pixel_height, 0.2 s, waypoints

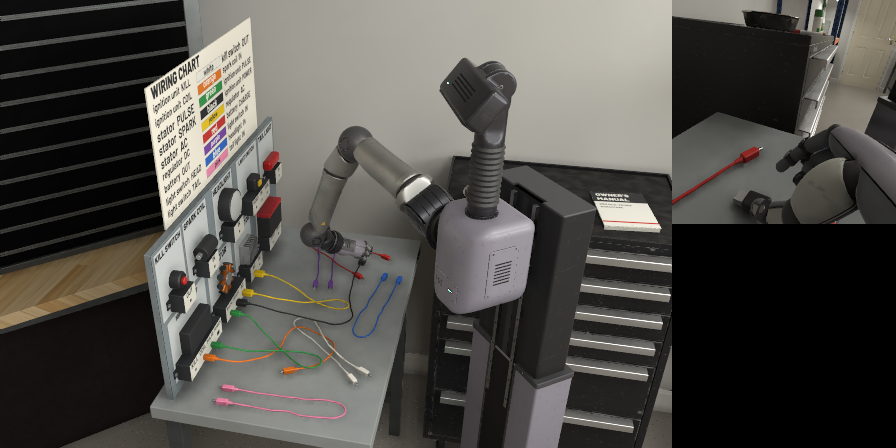R 65 1068 1734, 22 74 64, 96 -6 -26, 19, tips 13 17 104, 13 62 105, 5 36 62, -8 34 55. Base. Camera 1122, 0 49 87, 100 1 0

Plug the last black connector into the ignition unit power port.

R361257028498500507499t500500500i500501500m500501499r500500500
